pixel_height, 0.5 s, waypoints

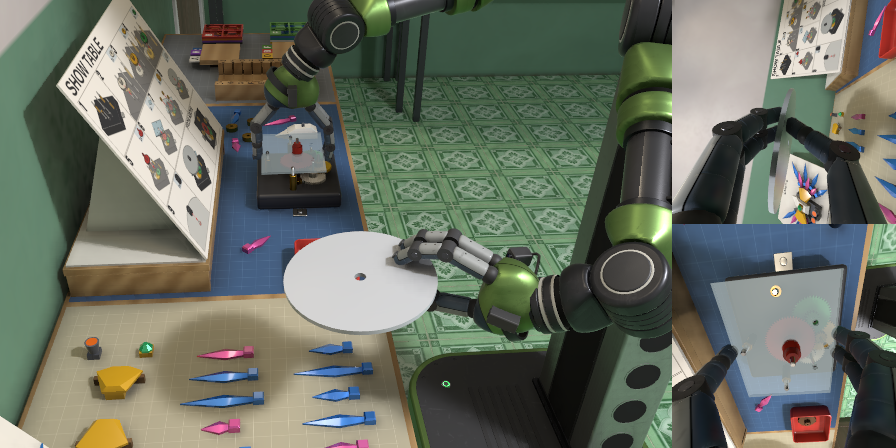R -64 551 1054, 0 100 0, 100 0 8, 103, tips 0 -61 146, 12 59 146, -12 59 147. L 89 448 603, -91 -17 37, -16 98 7, 0, tips 0 9 144, 12 -7 146, -12 -6 146. Base. Camera 625, 1 56 83, 100 -2 0

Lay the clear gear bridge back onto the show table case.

R292155063500500500486t500500500i500499500m500499500 L407258177500500500500t500475486i500526485m500523487 B500500500
